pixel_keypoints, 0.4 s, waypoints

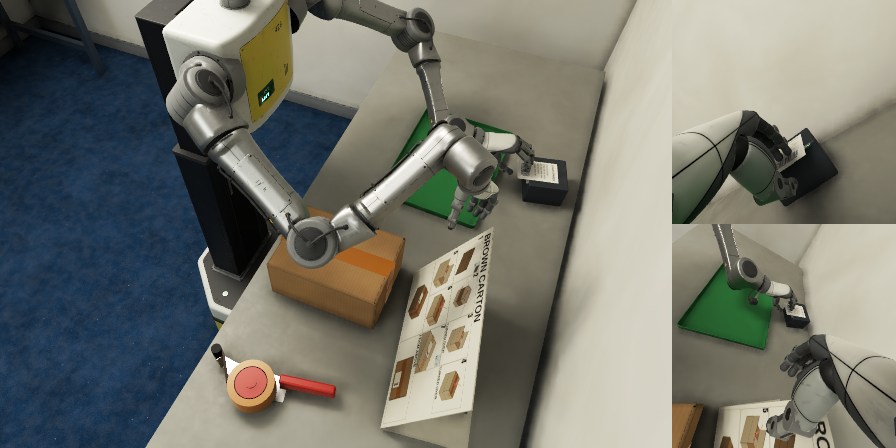R 289 -19 1196, -17 71 68, 74 -37 57, 69, tips 12 8 134, 24 94 135, 6 94 135, -11 94 131. L 531 -162 1527, 59 57 58, -79 23 57, 33, tips 15 -26 134, 25 -75 135, 7 -76 136, -11 -76 131. Base. Camera 1992, -1 -60 -80

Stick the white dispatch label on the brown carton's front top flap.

R643426500612498498637475502t500500500i500500500m500500500r500500500 L665376500t500500500i500501500m500501500r500501500 B500500500
